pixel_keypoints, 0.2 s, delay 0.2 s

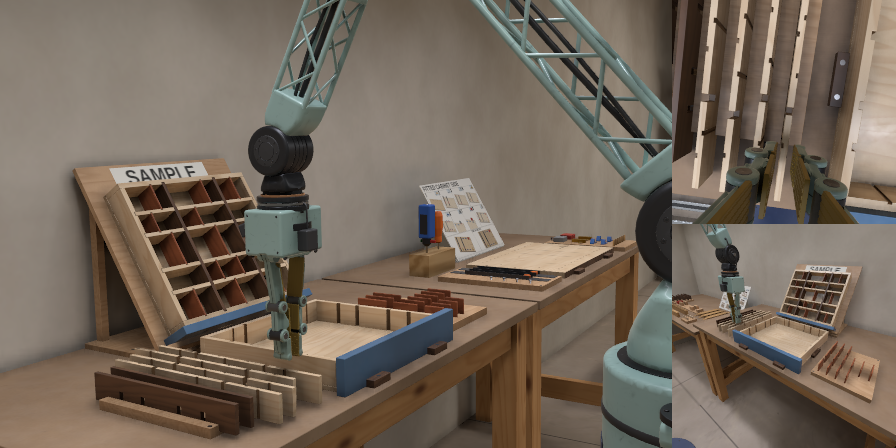R -84 210 1389, 3 99 12, 56 -11 82, 18. Camera 477, -2 -99 -12

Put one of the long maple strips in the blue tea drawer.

R413573533409674533422666533
